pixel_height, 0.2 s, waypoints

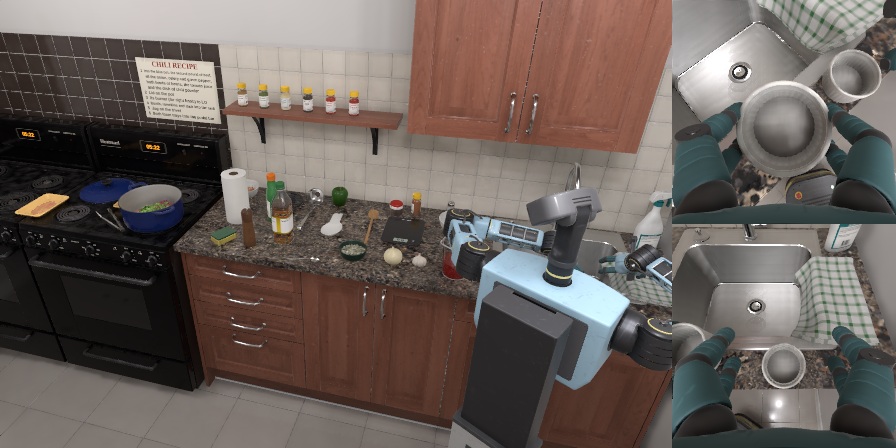R 962 1003 1393, 21 68 71, 96 -2 -27, 99, tips 18 -58 131, 19 57 131, -19 58 131, -19 -58 131. L 816 1063 1447, 52 79 33, 52 1 -85, 75, tips 19 46 131, 19 -45 131, -19 -45 131, -19 45 131. Base. Camera 1161, 0 51 86, 100 0 0

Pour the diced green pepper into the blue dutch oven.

R620268159500500500499t500500500i500501500m500500500r500499500 L570286051500504500485t500467495i500547488m500548487r500452487 B500500500
